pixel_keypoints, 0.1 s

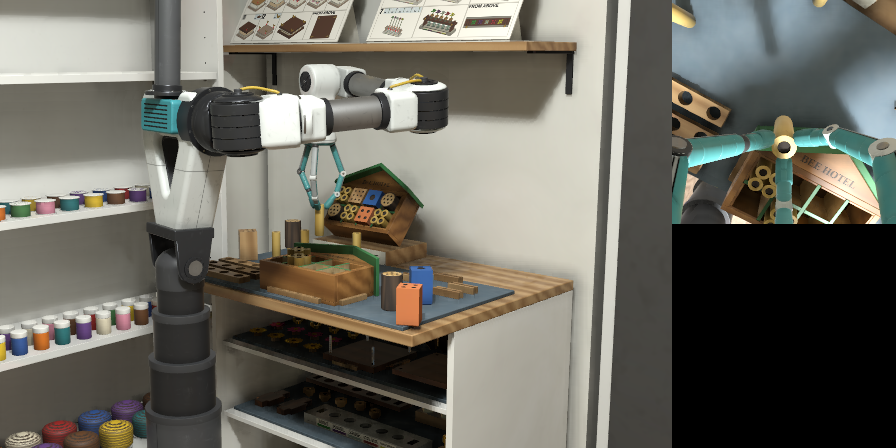R -39 -46 2242, 0 98 19, 73 13 -67, 17, tips 0 -15 198, 13 8 199, -12 7 199. Base. Camera 1370, 0 -98 -18

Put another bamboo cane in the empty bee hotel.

R487401466484477464490479468t500509497i488492495m513492495 B500500500
